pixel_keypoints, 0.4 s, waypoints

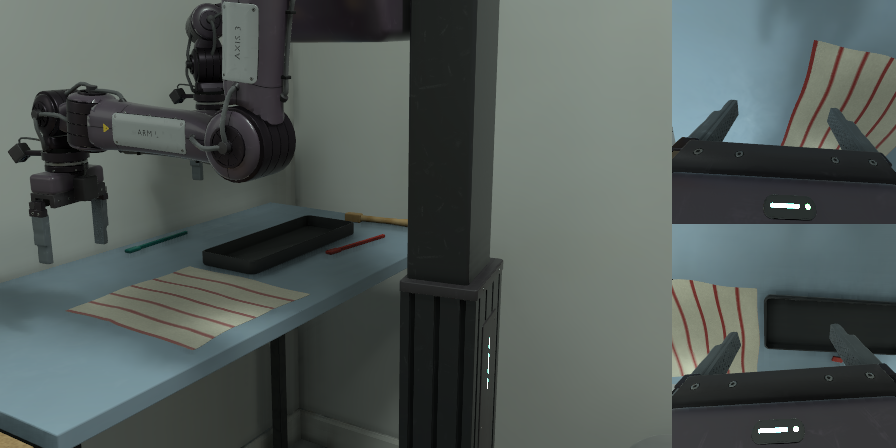R -245 -111 1548, 1 97 24, 42 -23 88, 110. L -411 34 1203, 1 97 24, 42 -23 88, 110. Base. Camera 461, -1 -97 -24

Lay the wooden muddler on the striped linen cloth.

R378328503362425502398409502 L235416503270514502211545502 B500499500
